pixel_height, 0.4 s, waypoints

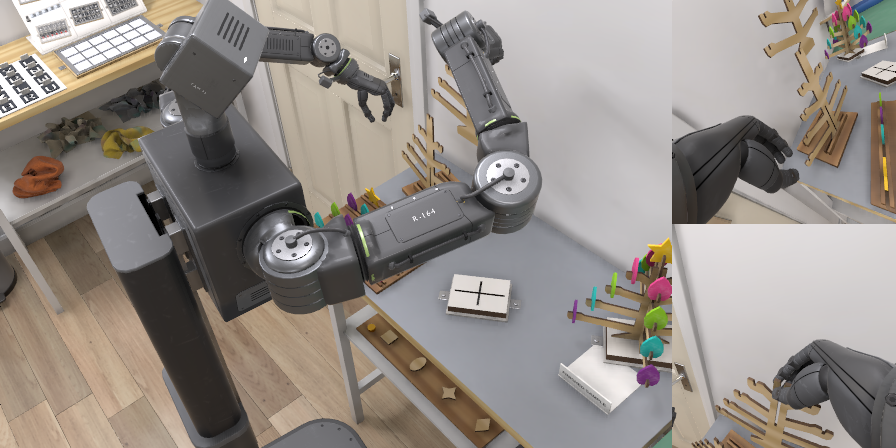R 163 707 1170, -21 83 52, 83 -13 54, 0, tips 12 33 105, 18 46 105, 3 45 105, -10 61 102, -23 63 92. L -24 957 1361, 9 98 -19, -99 11 10, 16, tips 12 -25 104, 18 -54 105, 3 -53 105, -10 -54 102, -23 -56 92. Base. Camera 1139, -9 69 72, 99 13 0

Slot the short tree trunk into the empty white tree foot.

R482128368498454501501t499506498i500497499m501496498l500500500 L377116183500500500499t500500500i500500500m500500500r500500500l500500500 B500500500
